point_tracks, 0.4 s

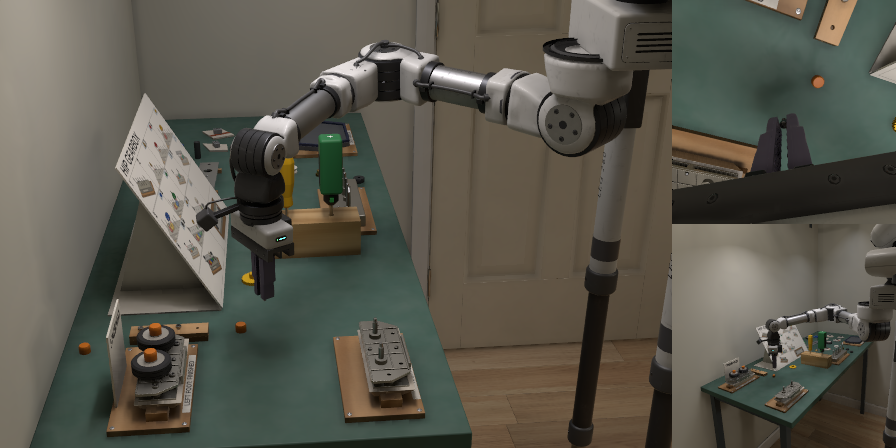R -111 100 1451, 1 91 41, -57 -33 75, 8. Base. Camera 781, -1 -91 -41
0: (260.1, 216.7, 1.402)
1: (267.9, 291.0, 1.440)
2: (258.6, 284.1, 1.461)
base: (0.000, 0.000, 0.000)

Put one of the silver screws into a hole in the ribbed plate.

0: (328.4, 214.2, 1.380)
1: (334.8, 288.2, 1.423)
2: (324.9, 284.1, 1.435)
